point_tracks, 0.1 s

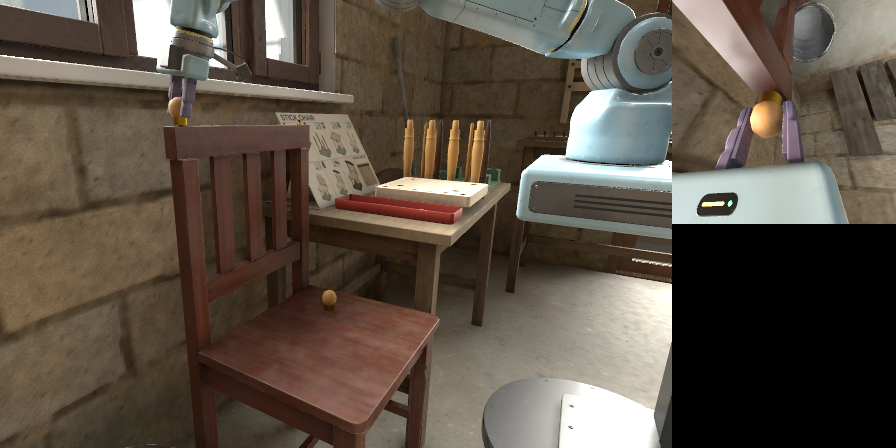R -256 -193 682, -20 96 20, 72 29 -63, 33. Camera 892, 1 -97 -25
0: (192.7, 34.3, 0.657)
1: (176.1, 107.4, 0.698)
2: (191.3, 110.8, 0.665)

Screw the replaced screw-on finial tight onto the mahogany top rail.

0: (190.1, 33.4, 0.655)
1: (177.6, 107.7, 0.696)
2: (178.7, 107.9, 0.657)
